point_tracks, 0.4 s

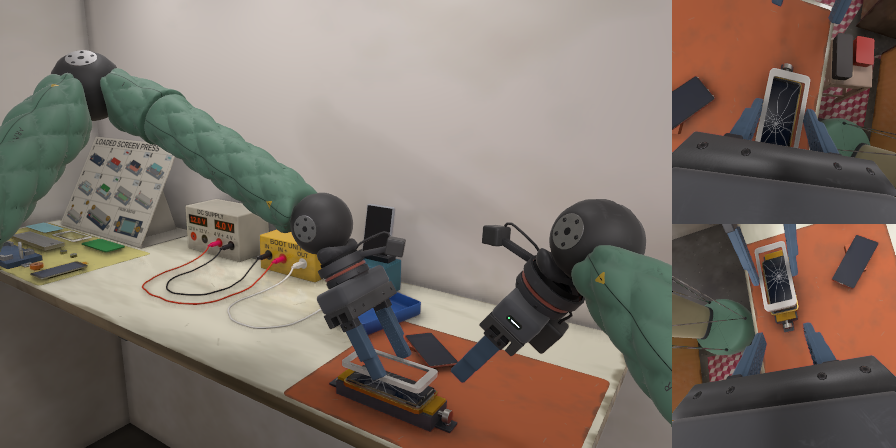R 169 165 660, -46 71 54, 59 -21 78, 53. L 73 185 737, 45 89 -11, -59 21 -78, 58. Camera 1297, 0 -97 -25
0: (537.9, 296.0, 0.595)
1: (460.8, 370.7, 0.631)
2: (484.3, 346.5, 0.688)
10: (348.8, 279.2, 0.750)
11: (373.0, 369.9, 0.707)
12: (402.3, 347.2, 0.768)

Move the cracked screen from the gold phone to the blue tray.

0: (497.6, 296.7, 0.626)
1: (426.1, 367.9, 0.662)
2: (451.4, 345.0, 0.719)
10: (310.9, 256.3, 0.785)
11: (333.8, 340.2, 0.746)
12: (361.0, 323.0, 0.799)
